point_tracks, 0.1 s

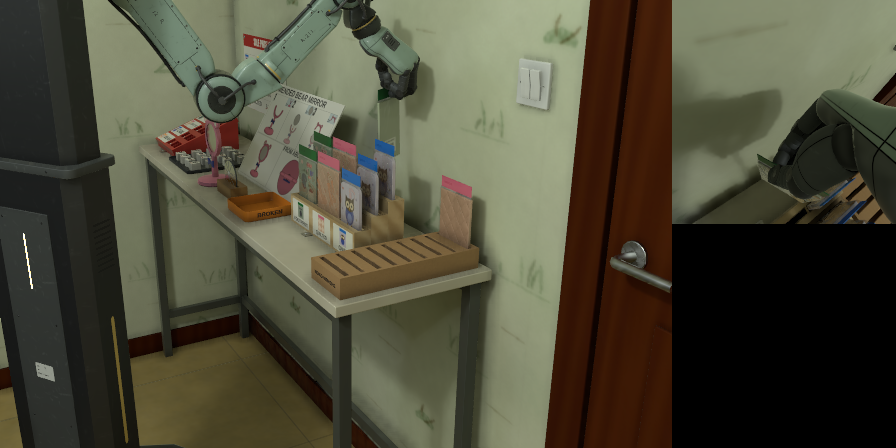R 135 -302 1719, -1 67 75, 89 34 -29, 0, tips 20 41 149, 25 54 140, 7 55 138, -14 48 80. Base. Camera 1472, -1 -94 -34
0: (398.2, 46.3, 1.630)
1: (390.1, 89.2, 1.722)
2: (398.1, 91.8, 1.716)
3: (0.020, 0.041, 0.149)
4: (0.025, 0.054, 0.140)
5: (0.007, 0.055, 0.138)
6: (-0.014, 0.048, 0.080)
base: (0.000, 0.000, 0.000)

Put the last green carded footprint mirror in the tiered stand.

0: (388.6, 50.4, 1.670)
1: (372.9, 92.6, 1.756)
2: (381.2, 94.8, 1.756)
3: (0.024, 0.067, 0.139)
4: (0.027, 0.045, 0.135)
5: (0.006, 0.047, 0.133)
6: (-0.014, 0.048, 0.079)
